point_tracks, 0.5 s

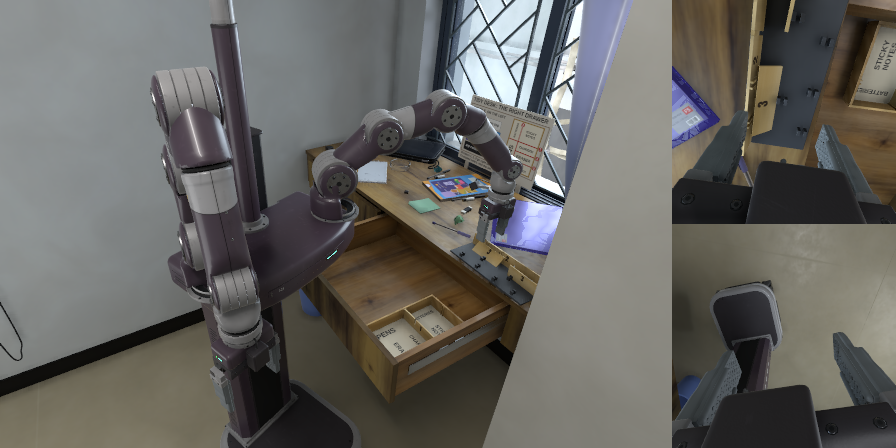R -152 284 732, 1 85 53, -64 41 -65, 94. L 476 29 1257, 0 84 54, -89 25 -39, 70. Base. Camera 1696, -1 -84 -54
0: (241.4, 334.2, 0.669)
1: (273.5, 361.4, 0.769)
2: (224.1, 403.5, 0.695)
10: (498.1, 198.4, 1.192)
11: (478.7, 236.3, 1.239)
12: (500.3, 228.9, 1.274)
base: (0.000, 0.000, 0.000)

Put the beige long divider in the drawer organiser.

0: (244.0, 335.1, 0.668)
1: (275.7, 362.2, 0.768)
2: (226.3, 404.4, 0.694)
10: (499.6, 199.3, 1.192)
11: (480.0, 237.2, 1.239)
12: (501.5, 229.7, 1.274)
base: (0.031, 0.014, 0.008)
